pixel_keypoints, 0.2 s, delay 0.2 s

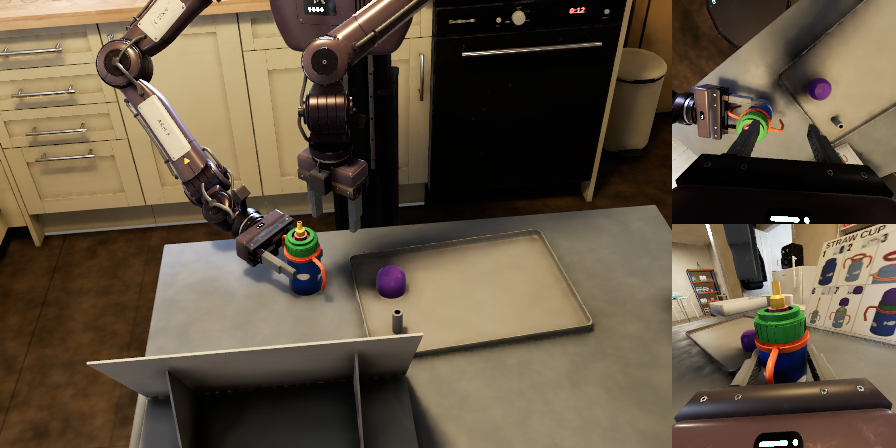R -59 68 1365, 76 45 -47, -65 51 -56, 60. L 0 -13 1287, 6 77 63, 82 33 -47, 68. Base. Camera 974, -5 -77 -63

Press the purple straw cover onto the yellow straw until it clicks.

R420511500479540499454572502 L539449525563545522518517524 B500500500
